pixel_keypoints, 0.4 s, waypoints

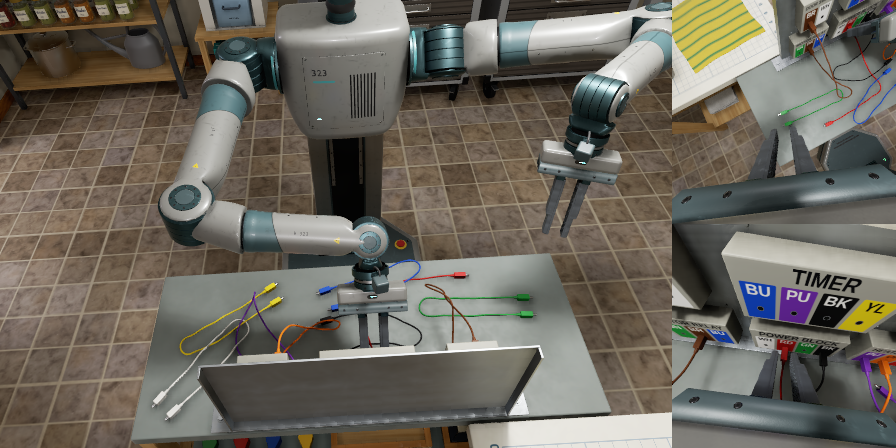R 77 277 980, 7 98 20, -100 6 2, 22. L 428 7 977, -4 84 54, -95 -20 23, 22. Base. Camera 1002, -5 -64 -77

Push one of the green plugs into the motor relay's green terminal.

R520589489535675493514677492 L728431508704513500726515506 B500500500
